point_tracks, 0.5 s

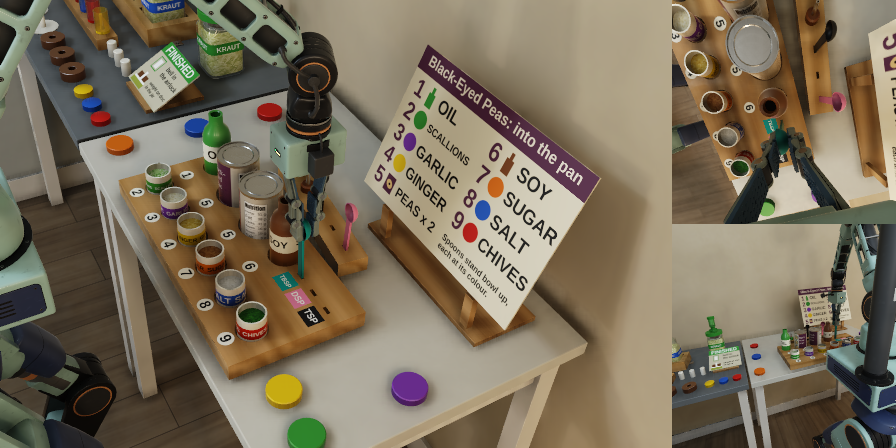R -48 1 1230, -5 75 65, 87 -28 40, 14. Base. Camera 951, 5 -75 -65
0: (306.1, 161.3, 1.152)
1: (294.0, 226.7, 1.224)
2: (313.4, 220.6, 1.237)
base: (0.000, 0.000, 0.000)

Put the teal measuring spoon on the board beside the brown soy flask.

0: (305.7, 172.4, 1.165)
1: (295.3, 236.0, 1.238)
2: (311.6, 230.7, 1.249)
